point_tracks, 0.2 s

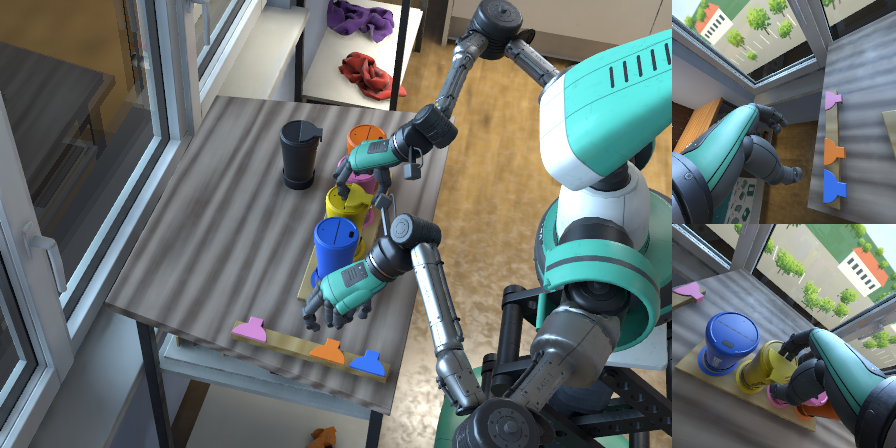R 48 -55 1669, -11 68 73, -96 -25 8, 42, tips 15 18 124, 24 76 125, 6 76 125, -10 43 55, -22 42 51. L 4 154 1453, -6 70 71, 97 -13 22, 68, tips 15 -5 124, 24 -90 125, 6 -87 126, -10 -40 66, -21 -39 60. Base. Camera 1333, 5 -69 -72
0: (369.0, 147.8, 1.581)
1: (376.0, 198.3, 1.666)
2: (344.4, 190.3, 1.671)
3: (0.015, 0.018, 0.124)
4: (0.024, 0.076, 0.125)
5: (0.006, 0.076, 0.125)
6: (-0.010, 0.043, 0.055)
7: (-0.022, 0.042, 0.051)
10: (342.7, 267.9, 1.368)
11: (363.0, 311.6, 1.463)
12: (311.7, 320.0, 1.444)
13: (0.015, -0.005, 0.124)
14: (0.024, -0.090, 0.125)
15: (0.006, -0.087, 0.126)
16: (-0.010, -0.040, 0.066)
17: (-0.021, -0.039, 0.060)
base: (0.000, 0.000, 0.000)

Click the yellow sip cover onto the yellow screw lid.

0: (368.6, 147.9, 1.582)
1: (376.0, 198.5, 1.667)
2: (343.7, 190.3, 1.672)
3: (0.015, 0.017, 0.124)
4: (0.024, 0.077, 0.125)
5: (0.007, 0.076, 0.125)
6: (-0.010, 0.043, 0.056)
7: (-0.021, 0.041, 0.051)
10: (351.9, 277.9, 1.396)
11: (367.1, 316.5, 1.497)
12: (325.2, 334.0, 1.464)
13: (0.015, -0.010, 0.124)
14: (0.024, -0.086, 0.125)
15: (0.006, -0.085, 0.125)
16: (-0.010, -0.040, 0.065)
17: (-0.021, -0.040, 0.059)
